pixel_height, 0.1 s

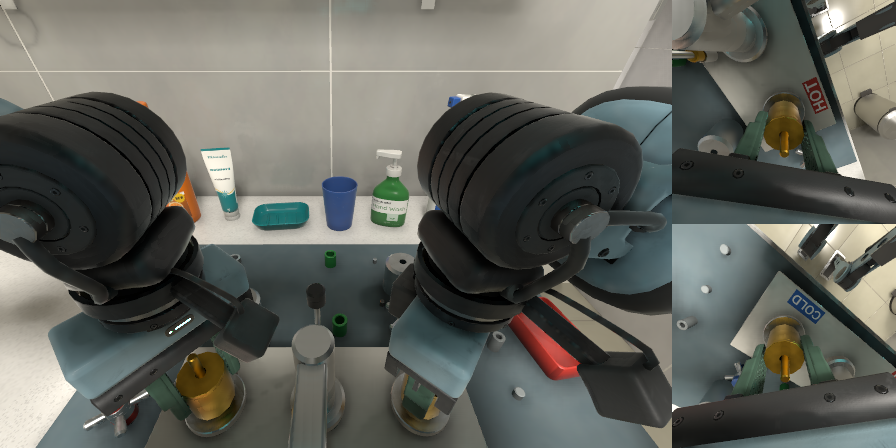R 87 269 129, 0 100 0, -64 0 -77, 40. L -123 269 128, 0 100 0, -63 0 -77, 40. Base. Camera 360, 0 58 82, 100 0 0

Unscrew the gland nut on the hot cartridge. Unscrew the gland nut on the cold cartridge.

R427377090500475501491 L204380090500475500491 B500500500
